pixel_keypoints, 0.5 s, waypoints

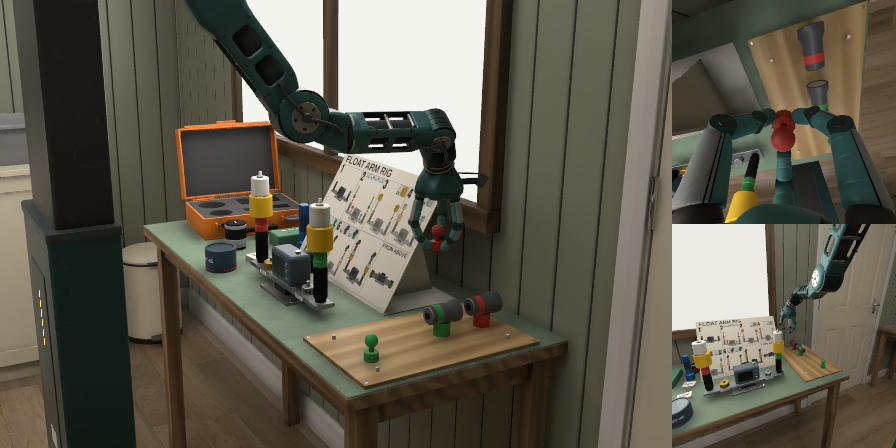R 202 35 1624, 0 97 25, -28 24 -93, 22, tips 0 -20 151, 17 10 152, -17 10 152. Base. Camera 635, 0 -96 -27

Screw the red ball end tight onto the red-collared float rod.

R552367555553452541558453550t500511495i486490493m513491493 B500500500
